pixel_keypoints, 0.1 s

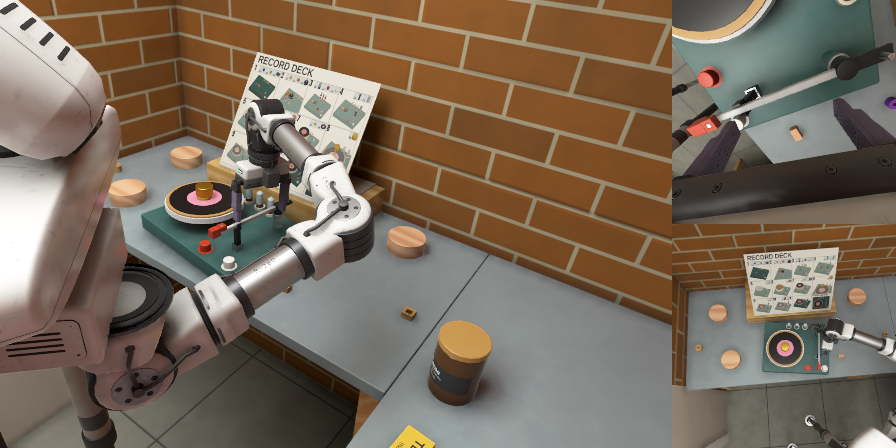R -174 -31 1114, -13 87 48, 78 -21 59, 108. Base. Camera 719, 8 -85 -52

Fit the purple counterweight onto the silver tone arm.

R445413516424488533458480501 B500500500
